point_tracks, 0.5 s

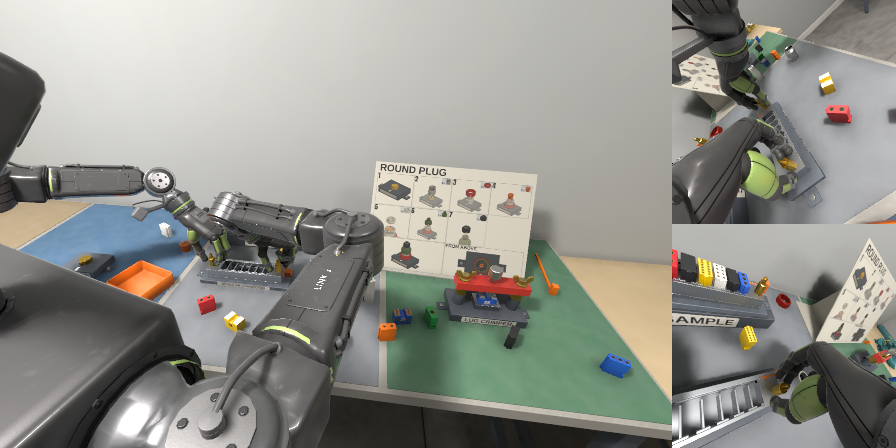R -149 102 814, -2 85 52, 78 -31 54, 23, tips 15 28 125, 24 66 126, 6 66 125, -10 40 66, -21 39 60. L -323 89 831, -2 85 53, -98 -13 17, 23, tips 15 -28 124, 24 -65 125, 7 -66 126, -10 -40 66, -21 -40 59. Base. Camera 1463, 2 -85 -52
0: (272.7, 222.9, 0.752)
1: (268.8, 266.3, 0.803)
2: (283.8, 259.9, 0.826)
3: (0.015, 0.028, 0.125)
4: (0.024, 0.066, 0.126)
5: (0.006, 0.066, 0.125)
6: (-0.010, 0.040, 0.066)
7: (-0.021, 0.039, 0.060)
10: (201.3, 217.6, 0.767)
11: (202.9, 256.1, 0.834)
12: (218.0, 258.5, 0.827)
13: (0.015, -0.028, 0.124)
14: (0.024, -0.065, 0.125)
15: (0.007, -0.066, 0.126)
16: (-0.010, -0.040, 0.066)
17: (-0.021, -0.040, 0.059)
base: (0.000, 0.000, 0.000)

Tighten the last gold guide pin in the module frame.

0: (273.1, 222.7, 0.752)
1: (273.5, 268.2, 0.796)
2: (279.5, 257.8, 0.833)
4: (0.024, 0.067, 0.126)
10: (201.2, 217.9, 0.767)
11: (202.1, 259.9, 0.822)
12: (219.2, 255.4, 0.839)
13: (0.014, -0.028, 0.124)
15: (0.007, -0.065, 0.125)
16: (-0.010, -0.040, 0.065)
17: (-0.021, -0.039, 0.060)
